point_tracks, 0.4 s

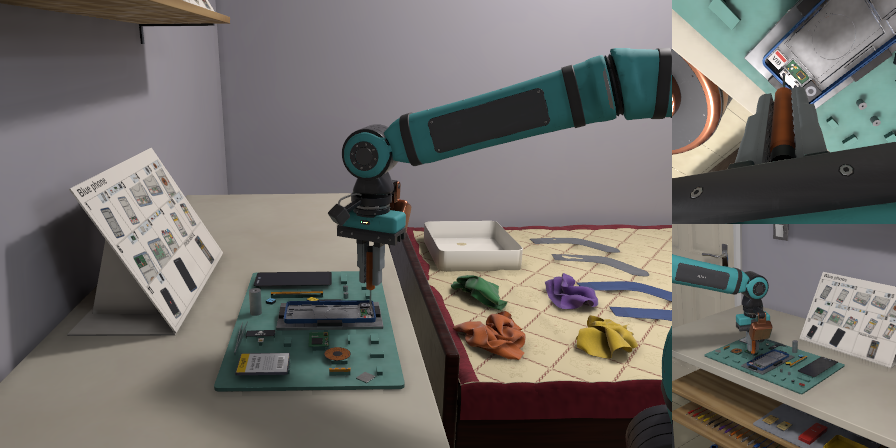R 62 93 1029, 1 96 29, -87 -13 47, 15. Base. Camera 1274, -1 -96 -29
0: (370.4, 210.4, 0.994)
1: (378.6, 277.2, 1.020)
2: (361.0, 273.7, 1.037)
base: (0.000, 0.000, 0.000)

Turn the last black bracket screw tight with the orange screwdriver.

0: (370.5, 209.3, 0.998)
1: (374.7, 273.2, 1.037)
2: (364.7, 275.2, 1.028)
